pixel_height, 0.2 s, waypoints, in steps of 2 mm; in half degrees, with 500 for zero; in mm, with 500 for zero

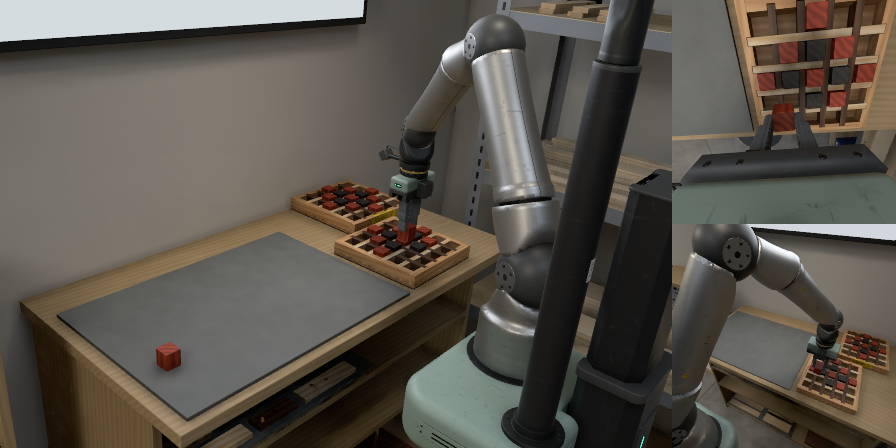R 205 609 1408, 0 100 0, 66 0 76, 30. Camera 1530, 3 40 91, 100 -6 0

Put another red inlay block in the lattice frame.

R409228451501500500470
